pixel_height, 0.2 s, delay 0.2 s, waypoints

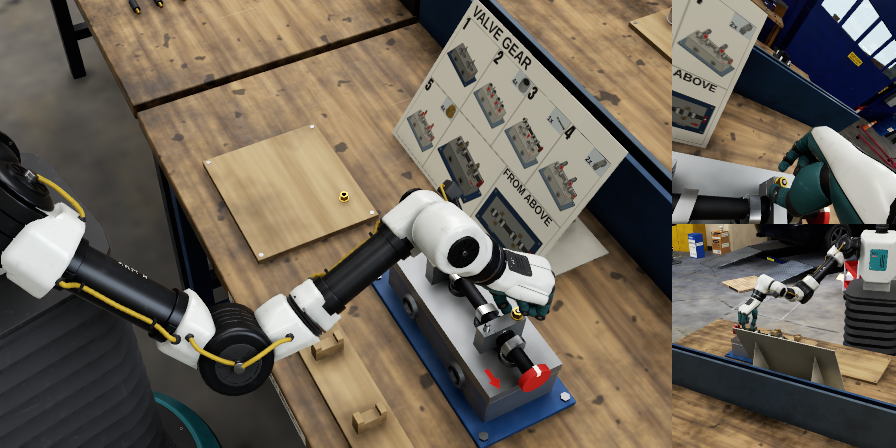R 264 1058 741, 9 100 2, 99 -9 10, 9, tips 16 30 125, 16 63 125, 7 44 74, -10 41 65, -21 39 59. Base. Camera 1197, 0 76 64, 100 0 0

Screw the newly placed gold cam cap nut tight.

R519304137501479500499t500501500i500500500m500500500r500500500l500500500 B500500500
